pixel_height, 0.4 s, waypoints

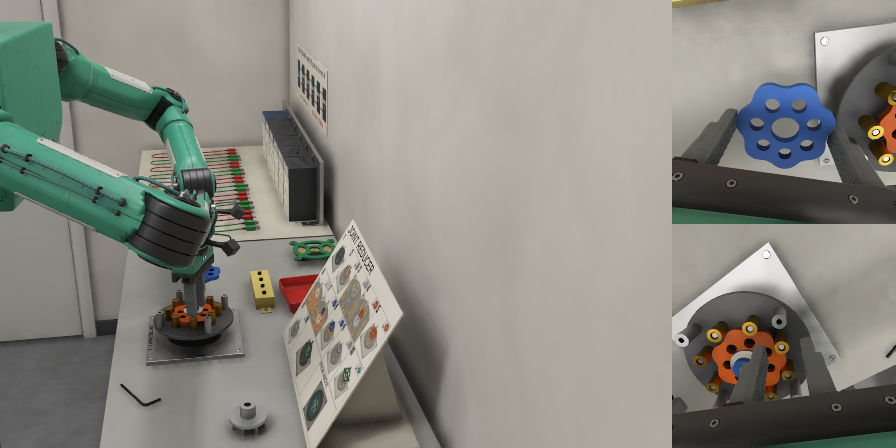R -280 731 1396, 0 100 0, -21 0 -98, 33. L -304 749 1599, 0 100 0, -10 0 -99, 88. Base. Camera 843, 0 37 93, 100 -1 0

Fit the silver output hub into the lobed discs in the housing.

R202332110500500500509 L193282115500509500490 B500500500
